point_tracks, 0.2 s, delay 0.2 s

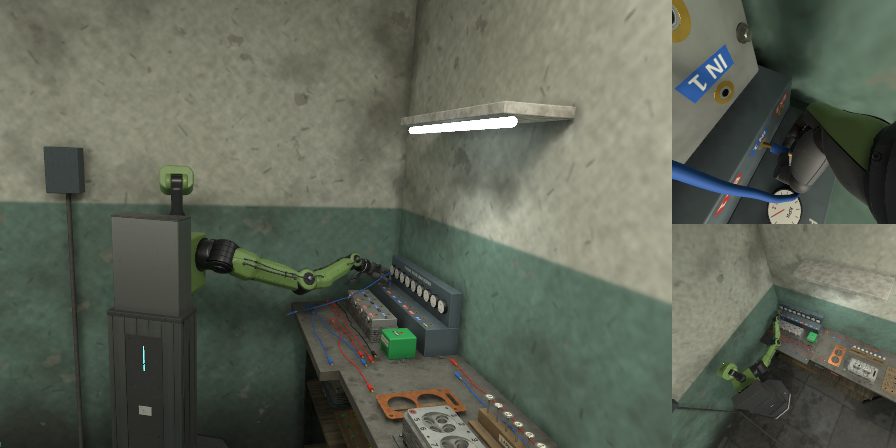R 258 262 2015, 89 43 -16, 18 -3 98, 1, tips 18 34 106, 18 56 109, 7 45 62, -10 43 55. Base. Camera 1513, 5 -99 -16
0: (367.4, 268.2, 2.034)
1: (390.7, 280.1, 2.005)
2: (391.0, 279.4, 2.026)
3: (0.018, 0.034, 0.106)
4: (0.018, 0.056, 0.109)
5: (0.007, 0.045, 0.062)
6: (-0.010, 0.043, 0.055)
base: (0.000, 0.000, 0.000)

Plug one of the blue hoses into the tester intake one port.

0: (366.5, 268.7, 2.033)
1: (389.8, 280.6, 2.004)
2: (390.0, 280.0, 2.024)
3: (0.020, 0.050, 0.097)
4: (0.022, 0.039, 0.098)
5: (0.007, 0.045, 0.063)
6: (-0.010, 0.043, 0.056)
